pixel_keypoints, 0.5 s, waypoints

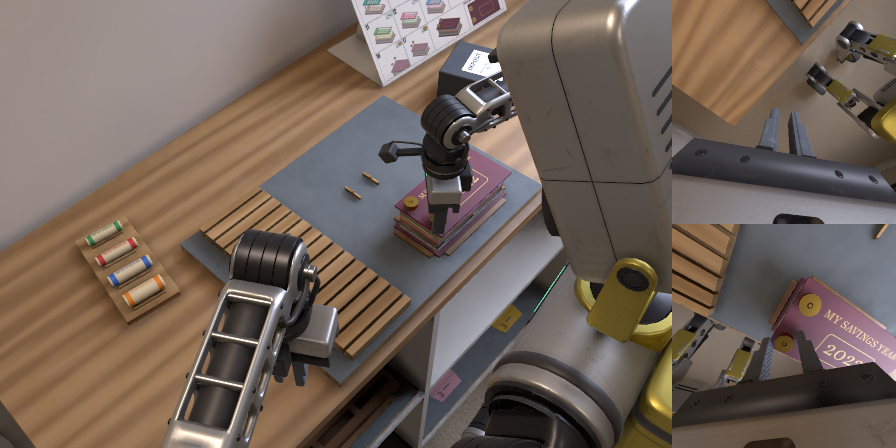R 168 -11 1116, 4 64 76, 1 -77 64, 34. L -53 172 779, 4 64 77, 98 14 -17, 14. Base. Camera 956, -5 -64 -77

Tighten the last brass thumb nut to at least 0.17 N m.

R605413499600496510599481490 L443637500 B500500500
